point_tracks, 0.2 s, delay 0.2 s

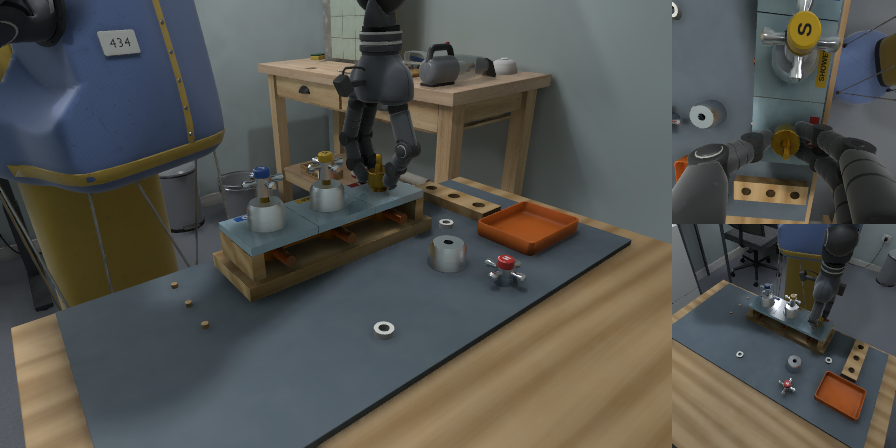R 69 -82 718, 3 90 43, -62 -32 72, 24, tips 0 -24 176, 15 22 177, -15 23 177. Camera 1165, -3 -90 -43
0: (379.3, 92.9, 0.667)
1: (388.5, 174.2, 0.703)
2: (369.2, 167.6, 0.734)
3: (0.000, -0.024, 0.176)
4: (0.015, 0.022, 0.177)
5: (-0.015, 0.023, 0.177)

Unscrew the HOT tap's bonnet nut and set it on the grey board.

0: (379.8, 91.9, 0.669)
1: (388.3, 169.7, 0.719)
2: (369.6, 169.7, 0.722)
3: (0.000, -0.001, 0.167)
4: (0.015, 0.006, 0.172)
5: (-0.015, 0.007, 0.172)
